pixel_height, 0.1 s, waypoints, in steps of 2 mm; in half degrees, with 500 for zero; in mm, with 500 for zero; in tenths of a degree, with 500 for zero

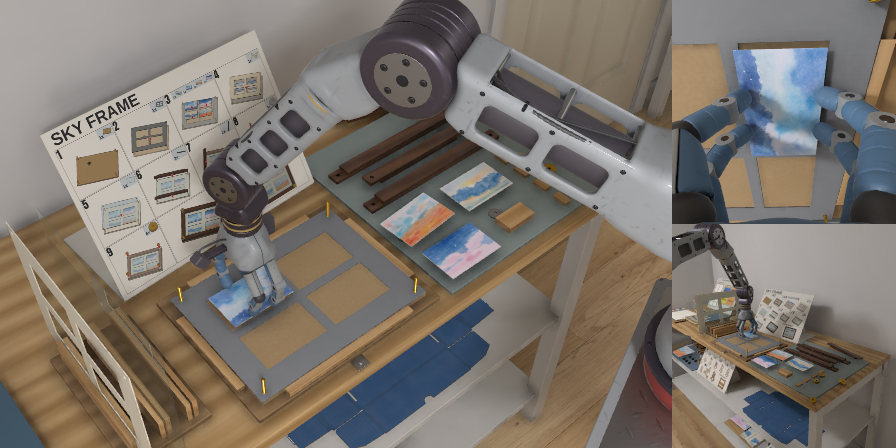R -135 1075 903, 0 100 0, -64 0 77, 55, tips 18 -36 147, 18 36 147, -18 36 147, -18 -39 147. Base. Camera 1919, 0 72 70, 100 0 0

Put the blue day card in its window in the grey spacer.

R246290419500500500485t500506499i500490499m500490499r500511499 B500500500
